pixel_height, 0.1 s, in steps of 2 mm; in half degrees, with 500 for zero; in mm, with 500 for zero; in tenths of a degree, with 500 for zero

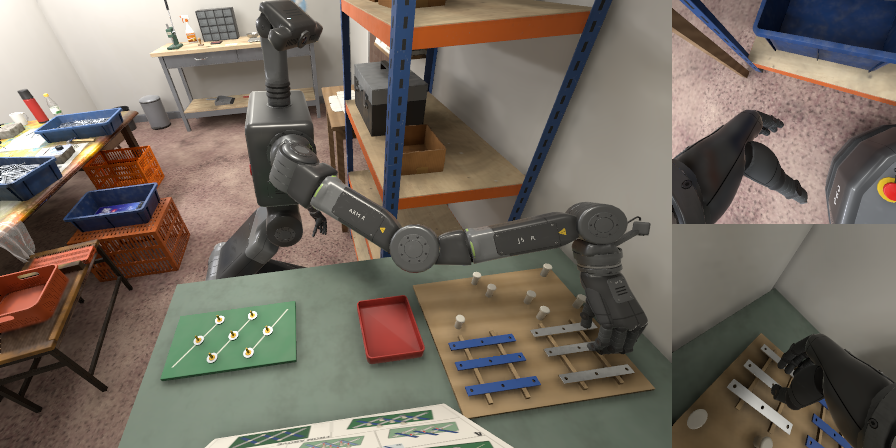R 464 560 307, -1 100 1, 25 1 -97, 25, tips 15 27 124, 21 67 125, 4 67 126, -12 68 122, -28 70 109. L -163 1125 1253, -18 84 -52, -45 -54 -71, 96, tips 15 12 123, 21 -106 124, 4 -106 125, -13 -107 122, -28 -104 102. Base. Camera 1472, -4 65 76, 100 6 0

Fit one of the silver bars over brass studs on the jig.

R597332456499501500501t500500500m500500500r500500500l500500500 L318233174 B500500500
